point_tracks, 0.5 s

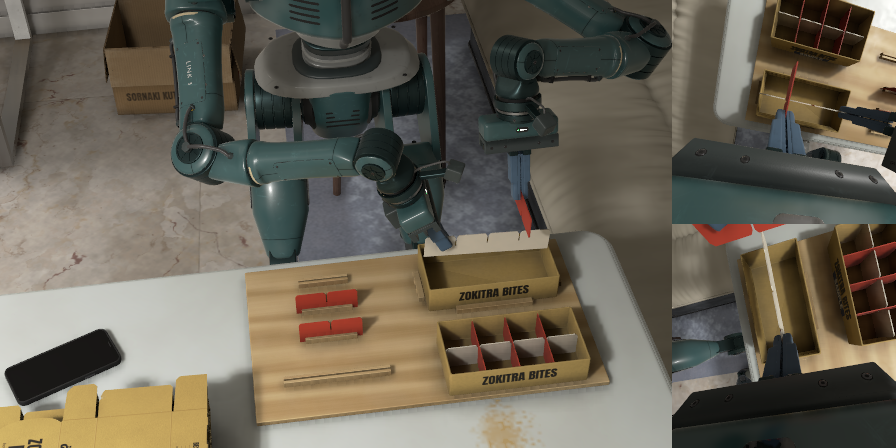R 165 25 1729, 50 60 63, 11 67 -73, 1. L 280 -51 1712, 9 91 41, -99 12 -5, 0. Base. Camera 1301, -4 -74 -67
0: (406.2, 191.6, 1.653)
1: (440.7, 234.8, 1.736)
2: (443.1, 244.0, 1.721)
10: (516.9, 114.9, 1.663)
11: (511.9, 190.2, 1.711)
12: (525.0, 188.6, 1.712)
base: (0.000, 0.000, 0.000)

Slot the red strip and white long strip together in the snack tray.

0: (406.2, 194.7, 1.658)
1: (440.8, 237.9, 1.740)
2: (443.1, 246.8, 1.726)
10: (516.8, 117.3, 1.666)
11: (511.8, 192.4, 1.714)
12: (524.7, 190.8, 1.715)
